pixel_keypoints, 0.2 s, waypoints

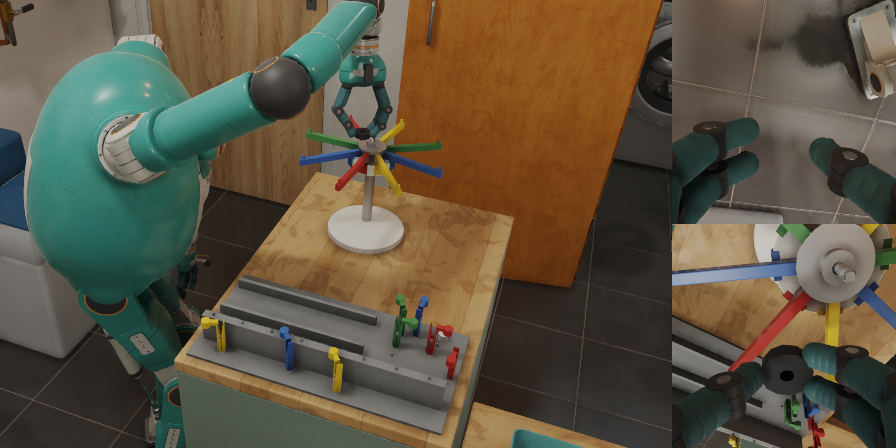R 50 -185 1367, 0 90 43, 97 -11 22, 22, tips 0 -20 145, 12 19 146, -12 20 147. L -466 203 2186, -11 85 51, -17 49 -85, 30, tips 0 24 146, 12 -23 147, -12 -23 147. Base. Camera 1829, 5 -81 -58

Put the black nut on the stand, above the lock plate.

R532251517528343518539339521t500515495i500490497m500487496 L350548500346604498353588502t500500500i500500500m500500500 B500500500
